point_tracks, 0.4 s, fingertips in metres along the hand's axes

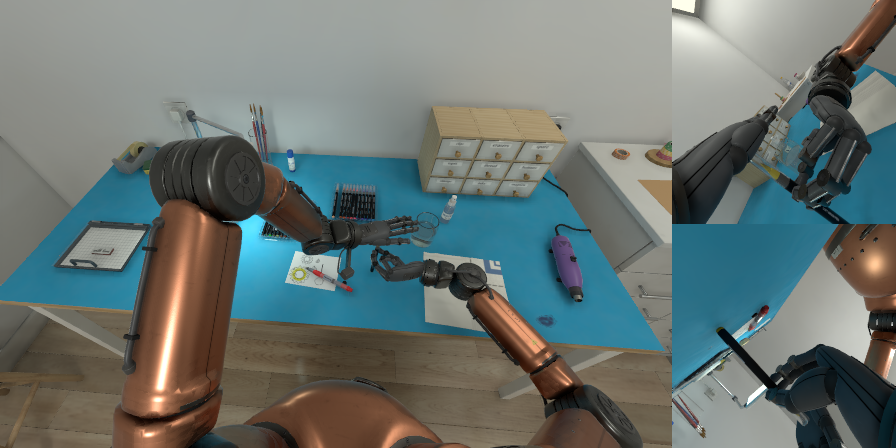R 107 77 735, -60 -61 52, -80 46 -38, 6, tips 13 28 105, 20 47 105, 5 47 105, -8 36 46. L 132 58 727, 45 44 78, -83 54 16, 25, tips 46 -87 63, 22 -121 81, 4 -128 86, -15 -121 82. Camera 1458, 0 -65 -76
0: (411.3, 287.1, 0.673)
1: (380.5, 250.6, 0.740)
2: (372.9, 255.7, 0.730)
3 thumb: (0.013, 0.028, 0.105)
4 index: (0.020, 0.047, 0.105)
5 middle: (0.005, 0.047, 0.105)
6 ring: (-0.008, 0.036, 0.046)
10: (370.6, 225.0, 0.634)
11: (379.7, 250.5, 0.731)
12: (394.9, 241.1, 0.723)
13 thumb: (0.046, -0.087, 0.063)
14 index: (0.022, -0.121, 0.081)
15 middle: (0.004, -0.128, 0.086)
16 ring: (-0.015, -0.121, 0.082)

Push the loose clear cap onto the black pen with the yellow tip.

0: (411.3, 287.1, 0.673)
1: (379.6, 251.3, 0.740)
2: (373.7, 255.2, 0.732)
3 thumb: (0.015, 0.039, 0.102)
4 index: (0.019, 0.042, 0.103)
5 middle: (0.005, 0.042, 0.103)
10: (370.0, 228.5, 0.645)
11: (379.1, 253.2, 0.741)
12: (394.0, 244.0, 0.734)
13 thumb: (0.047, -0.087, 0.063)
14 index: (0.022, -0.120, 0.082)
15 middle: (0.004, -0.129, 0.086)
16 ring: (-0.014, -0.121, 0.083)
